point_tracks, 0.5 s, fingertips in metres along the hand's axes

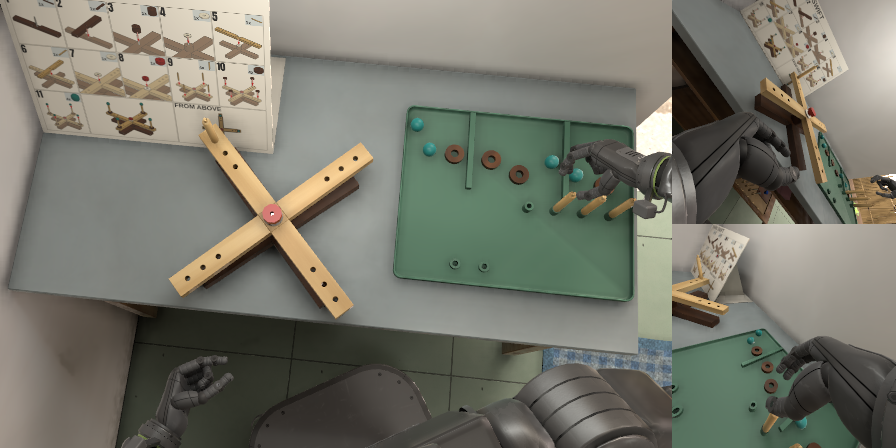R 369 -65 1021, -37 38 85, -42 -88 22, 30, tips 12 18 104, 20 61 105, 5 60 105, -9 34 56, -18 32 50. L -171 221 999, 91 -40 9, 37 71 -60, 8, tips 12 -25 105, 13 -54 106, 6 -37 62, -8 -33 55, -18 -33 50. Base. Camera 1130, 0 -25 -97
0: (632.8, 142.8, 0.919)
1: (582.5, 194.9, 1.015)
2: (566.3, 166.6, 1.026)
3 thumb: (0.012, 0.018, 0.104)
4 index: (0.020, 0.061, 0.105)
5 middle: (0.005, 0.060, 0.105)
6 ring: (-0.009, 0.034, 0.056)
7 little: (-0.018, 0.032, 0.050)
10: (147.0, 403.0, 0.988)
11: (224.0, 377.1, 0.991)
12: (219.2, 361.7, 1.007)
13 thumb: (0.012, -0.025, 0.105)
14 index: (0.013, -0.054, 0.106)
15 middle: (0.006, -0.037, 0.062)
16 ring: (-0.008, -0.033, 0.055)
17 little: (-0.018, -0.033, 0.050)
base: (0.000, 0.000, 0.000)

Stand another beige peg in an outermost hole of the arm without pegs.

0: (642.8, 148.4, 0.930)
1: (591.9, 199.6, 1.026)
2: (576.1, 171.4, 1.037)
5 middle: (0.005, 0.061, 0.106)
6 ring: (-0.009, 0.034, 0.055)
10: (146.9, 402.9, 0.988)
11: (223.9, 377.0, 0.991)
12: (219.0, 361.5, 1.008)
14 index: (0.012, -0.054, 0.106)
16 ring: (-0.009, -0.033, 0.055)
